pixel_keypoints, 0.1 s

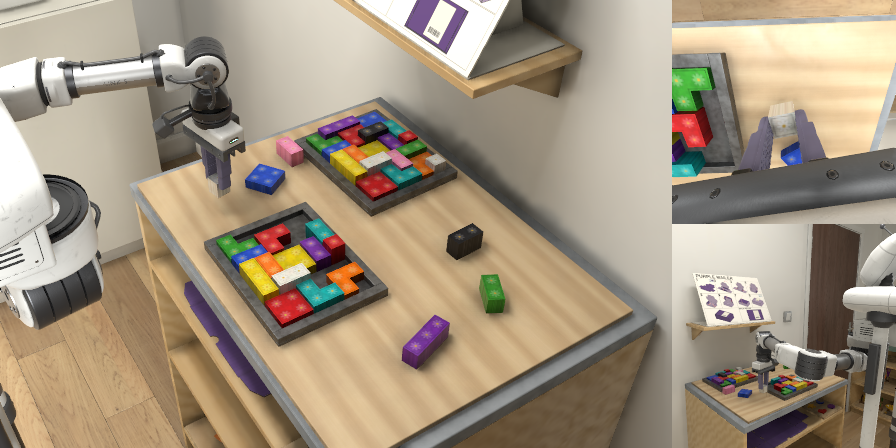R -204 -81 1413, -1 75 66, -69 -48 54, 26. Base. Camera 953, 0 -76 -65

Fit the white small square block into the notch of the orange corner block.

R399353477411449480398434476 B500500500
